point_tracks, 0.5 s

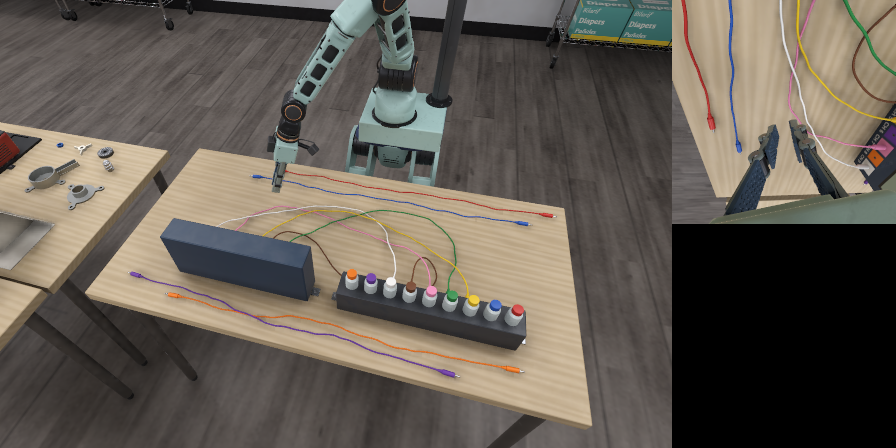R -187 -128 1243, -27 66 70, 11 75 -66, 22. Base. Camera 936, -3 -66 -75
0: (282.5, 152.4, 1.159)
1: (275.6, 177.8, 1.257)
2: (275.7, 186.9, 1.229)
base: (0.000, 0.000, 0.000)

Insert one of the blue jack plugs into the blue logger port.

0: (263.8, 135.0, 1.221)
1: (259.9, 158.7, 1.325)
2: (256.9, 166.9, 1.297)
